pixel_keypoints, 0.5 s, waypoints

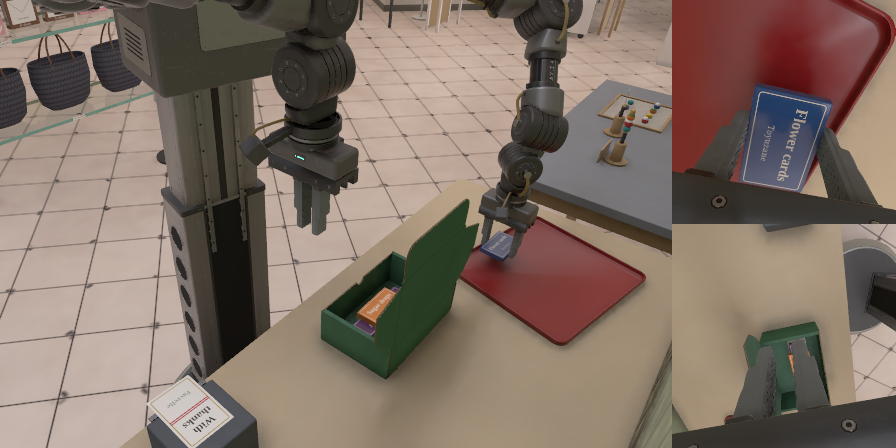R -33 -4 752, -4 82 57, -79 -38 49, 16. L 364 48 1241, -3 82 57, -75 -40 53, 57. Base. Camera 792, 4 -82 -58

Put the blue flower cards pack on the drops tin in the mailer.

R476374500 L676441482651502481678521485 B500500500
